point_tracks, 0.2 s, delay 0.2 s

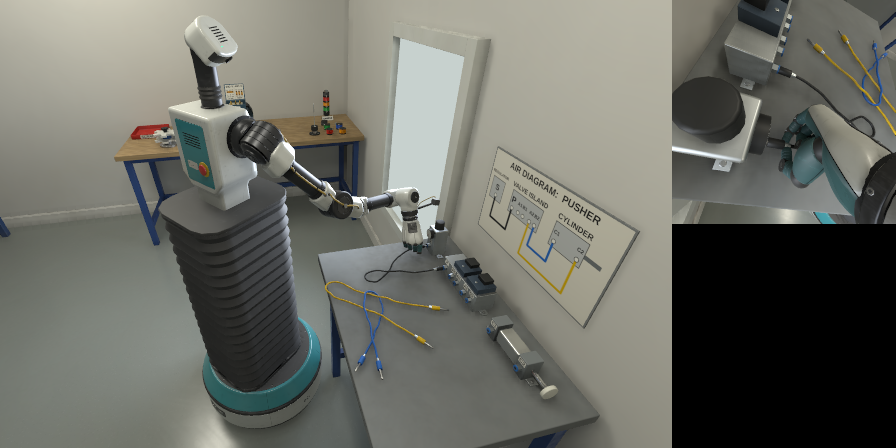R 327 102 1415, 20 66 73, -1 74 -67, 0, tips 12 37 105, 19 55 108, 7 45 63, -10 43 56, -22 42 51. Base. Camera 892, -1 -83 -55
0: (415.4, 229.0, 1.328)
1: (416.0, 246.3, 1.422)
2: (416.7, 250.3, 1.408)
3: (0.012, 0.037, 0.105)
4: (0.019, 0.055, 0.108)
5: (0.007, 0.045, 0.063)
6: (-0.010, 0.043, 0.056)
7: (-0.022, 0.042, 0.051)
base: (0.000, 0.000, 0.000)

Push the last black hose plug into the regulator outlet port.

0: (419.4, 226.7, 1.326)
1: (420.1, 243.9, 1.420)
2: (420.9, 247.8, 1.407)
3: (0.020, 0.055, 0.094)
4: (0.023, 0.036, 0.095)
7: (-0.021, 0.041, 0.052)
